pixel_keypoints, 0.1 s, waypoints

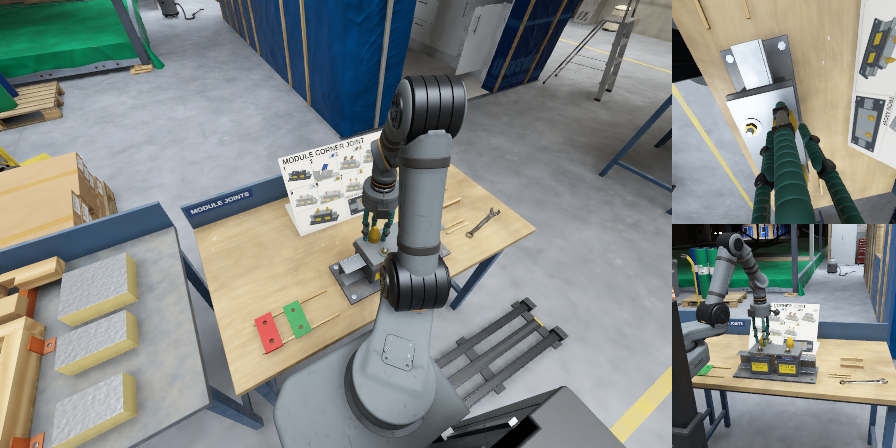R 120 30 863, 0 65 76, -85 -40 35, 47. Base. Camera 1637, 0 -66 -76

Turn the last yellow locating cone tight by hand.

R542472500546520498529505502 B500500500
